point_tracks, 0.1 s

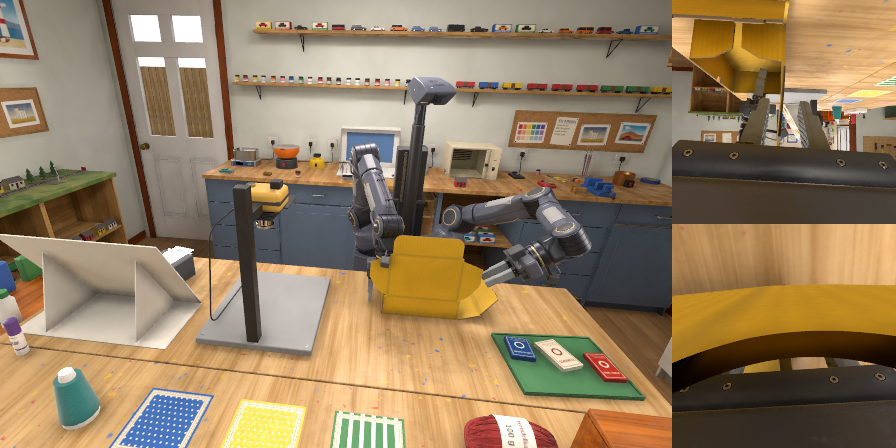R 145 225 1036, -4 97 22, -99 -7 10, 69. L 411 148 921, -83 49 27, -11 34 -93, 30. Base. Camera 627, 3 -92 -39
0: (385.4, 259.5, 1.009)
1: (397.2, 298.1, 1.031)
2: (367.8, 295.5, 1.040)
10: (530.2, 257.3, 0.888)
11: (489.5, 282.3, 0.897)
12: (483.8, 273.2, 0.944)
base: (0.000, 0.000, 0.000)

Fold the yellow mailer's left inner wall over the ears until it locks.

0: (384.9, 262.7, 1.014)
1: (396.8, 301.1, 1.036)
2: (367.3, 298.6, 1.045)
10: (540.1, 255.5, 0.891)
11: (499.5, 280.6, 0.901)
12: (494.7, 273.6, 0.949)
